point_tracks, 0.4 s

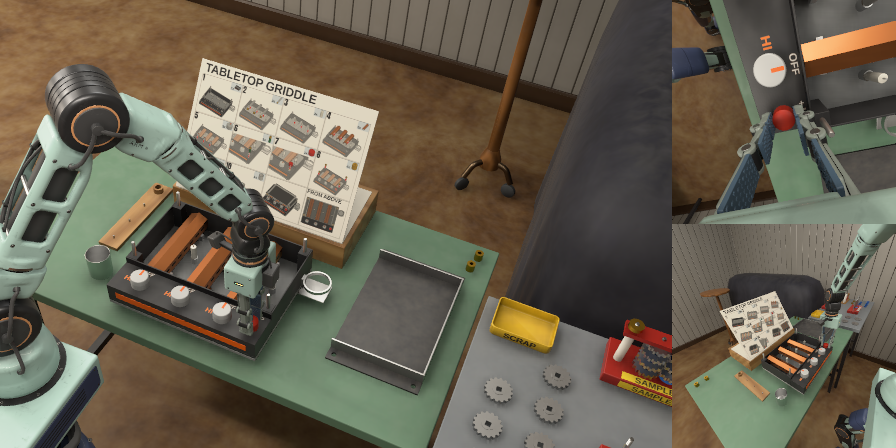R -165 183 1430, -7 71 70, 36 -64 68, 28. Base. Camera 1241, 8 -71 -70
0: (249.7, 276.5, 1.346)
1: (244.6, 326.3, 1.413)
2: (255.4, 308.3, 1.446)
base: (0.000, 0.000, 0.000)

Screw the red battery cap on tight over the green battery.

0: (249.1, 276.1, 1.346)
1: (238.9, 319.4, 1.424)
2: (260.4, 314.4, 1.437)
